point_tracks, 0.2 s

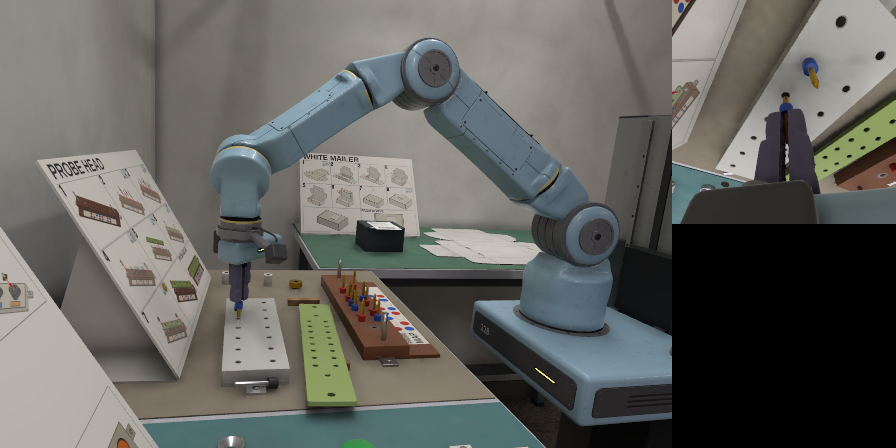R -153 108 712, -7 98 18, 55 -12 83, 4. Base. Camera 306, 7 -98 -17
0: (240.0, 216.4, 0.690)
1: (231.9, 293.7, 0.702)
2: (242.8, 290.1, 0.721)
base: (0.000, 0.000, 0.000)

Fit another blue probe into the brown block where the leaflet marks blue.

0: (257.9, 202.0, 0.707)
1: (250.5, 277.5, 0.720)
2: (259.2, 274.8, 0.737)
